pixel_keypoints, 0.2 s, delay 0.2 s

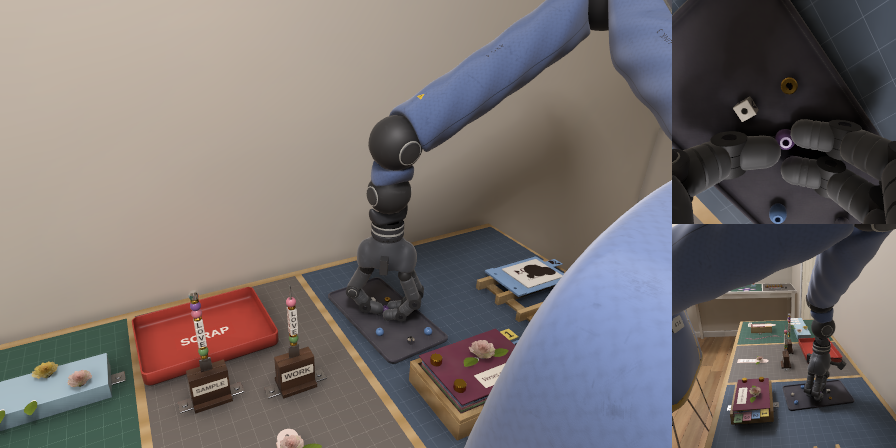R 97 179 969, 1 89 46, 98 8 -19, 3, tips 0 -14 158, 15 14 160, -15 9 159. Camera 609, -1 -89 -46

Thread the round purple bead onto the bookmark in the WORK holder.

R549549496543625495552626497t500503499i500495498m500499499
